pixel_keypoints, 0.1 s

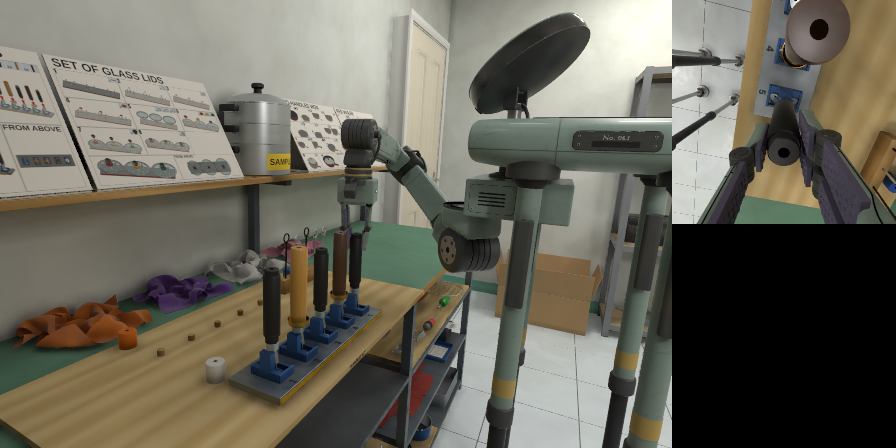R 47 41 953, -2 98 19, -96 -8 27, 27. Base. Camera 427, 3 -98 -19

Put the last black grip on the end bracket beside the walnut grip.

R521451501523527505515525497 B500500500
